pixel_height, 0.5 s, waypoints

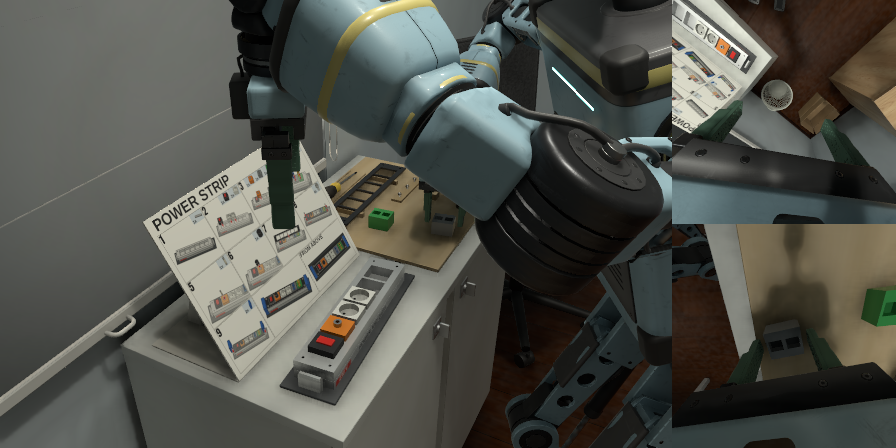R 219 710 1215, 0 100 0, -95 0 32, 61. L -56 294 574, 0 100 0, 1 0 -100, 110. Base. Camera 753, -1 51 86, 100 2 0

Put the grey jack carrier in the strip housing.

R443217043500500500446 L286185459 B500500500
